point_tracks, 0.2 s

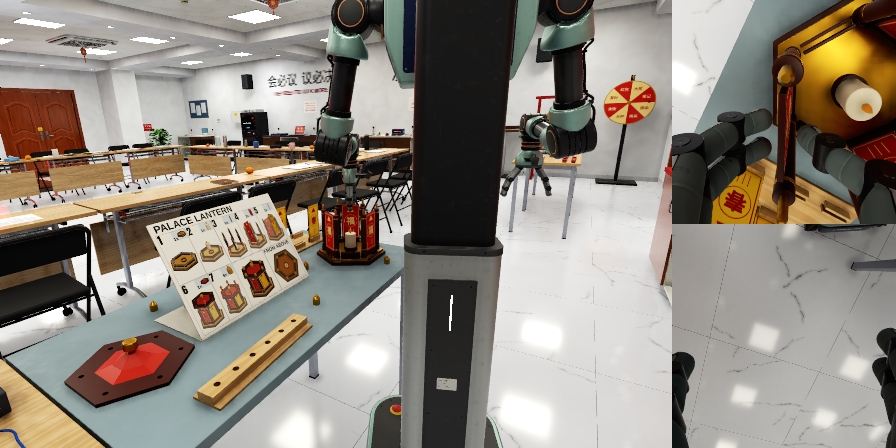R 675 -114 1331, 3 96 27, -98 -2 17, 126, tips 0 -75 146, 12 74 147, -12 74 147. L 54 -71 1428, 3 94 34, -7 34 -94, 17, tips 0 18 146, 12 -16 146, -12 -16 147. Base. Camera 1249, -3 -96 -28
0: (528.5, 156.8, 1.298)
1: (547.1, 190.9, 1.319)
2: (503.0, 190.8, 1.344)
3: (0.000, -0.075, 0.146)
4: (0.012, 0.074, 0.147)
5: (-0.012, 0.074, 0.147)
10: (348.6, 173.4, 1.388)
11: (349.1, 205.9, 1.411)
12: (349.4, 203.0, 1.446)
13: (0.000, 0.018, 0.146)
14: (0.012, -0.016, 0.146)
15: (-0.012, -0.016, 0.147)
base: (0.000, 0.000, 0.000)

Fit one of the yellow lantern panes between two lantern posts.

0: (528.5, 156.8, 1.298)
1: (547.0, 190.9, 1.319)
2: (502.9, 190.8, 1.344)
10: (348.1, 166.1, 1.382)
11: (348.6, 199.1, 1.400)
12: (348.8, 195.9, 1.444)
13: (0.000, 0.022, 0.146)
14: (0.012, -0.021, 0.146)
15: (-0.012, -0.021, 0.147)
